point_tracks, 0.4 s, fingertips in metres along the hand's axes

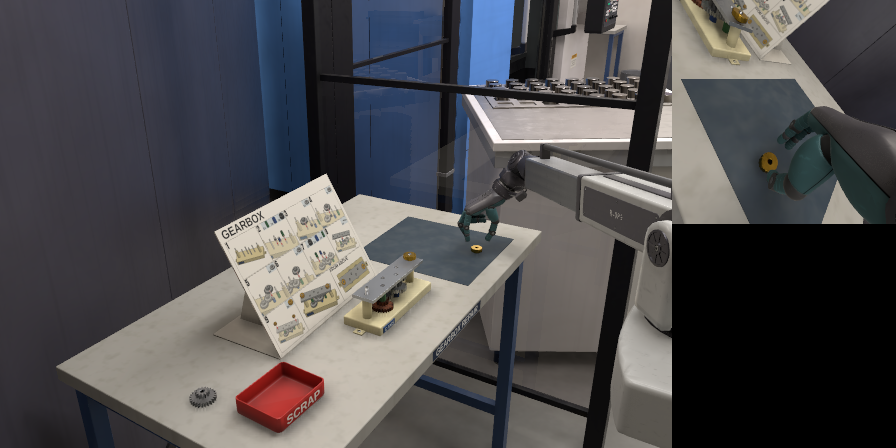R 394 34 1743, 3 92 39, -99 -3 14, 40, tips 15 20 122, 24 75 123, 7 76 123, -8 31 78, -18 33 68. Base. Camera 778, -3 -92 -39
0: (479.3, 194.7, 1.696)
1: (487.8, 235.5, 1.739)
2: (465.6, 234.8, 1.747)
3 thumb: (0.015, 0.020, 0.122)
4 index: (0.024, 0.075, 0.123)
5 middle: (0.007, 0.076, 0.123)
6 ring: (-0.008, 0.031, 0.078)
7 little: (-0.018, 0.033, 0.068)
base: (0.000, 0.000, 0.000)

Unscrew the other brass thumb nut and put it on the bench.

0: (477.8, 168.7, 1.656)
1: (486.6, 211.7, 1.695)
2: (464.0, 209.9, 1.712)
4 index: (0.023, 0.075, 0.123)
5 middle: (0.007, 0.075, 0.123)
6 ring: (-0.008, 0.032, 0.078)
7 little: (-0.018, 0.032, 0.071)
